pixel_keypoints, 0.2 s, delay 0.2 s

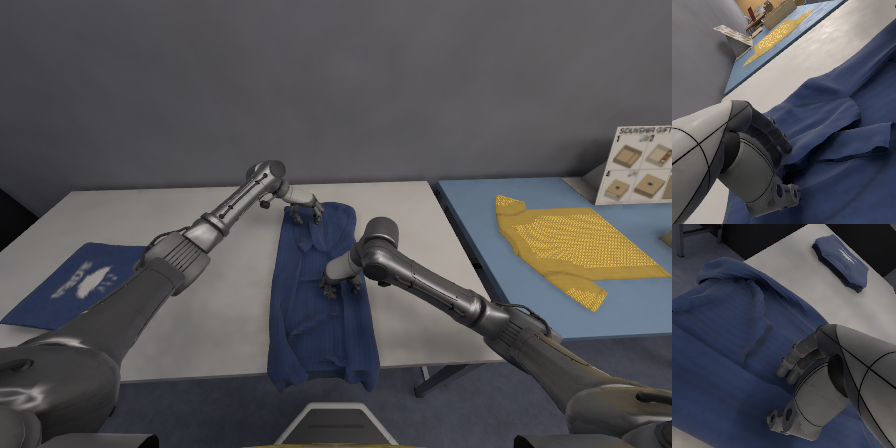R 21 194 665, 14 68 72, -99 12 8, 42, tips 14 22 134, 25 80 136, 6 79 135, -12 77 131. L -102 -11 851, 9 68 73, -99 14 -1, 40, tips 14 -23 134, 25 -79 135, 6 -78 135, -11 -76 131. Base. Head 0 46. Camera 645, 0 -69 -72

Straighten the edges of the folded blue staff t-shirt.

R501564492516597494497599493t500500500i500499500m500499500r500502500 L464455494464494495478490494t500499500i500501500m500500500r500498500 B500500500 E500500
